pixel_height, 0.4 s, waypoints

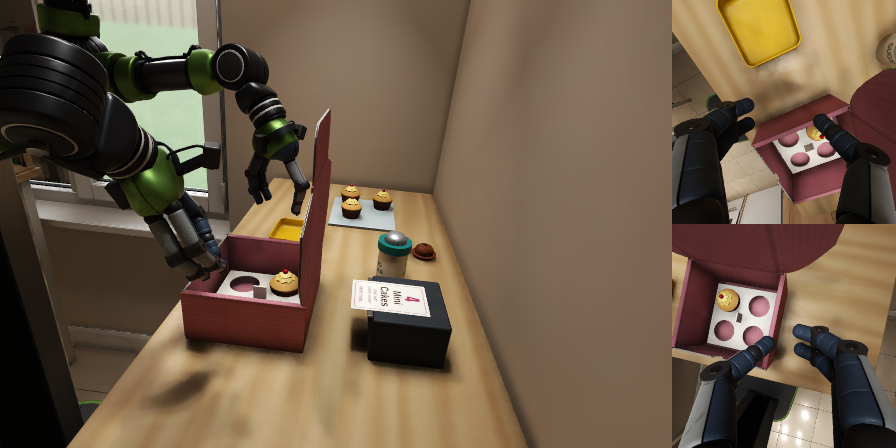R -138 255 425, 46 88 12, 19 3 -98, 20, tips 0 -19 145, 12 18 147, -12 18 147. L -86 277 685, 6 100 8, 81 0 -59, 65, tips 0 42 145, 12 -41 147, -12 -40 146. Base. Camera 418, 3 42 91, 100 -8 0

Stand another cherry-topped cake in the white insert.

R209257163500500500499i500500500m500499500 L321181130466450508501t500500500i500500500m500500500 B500500500
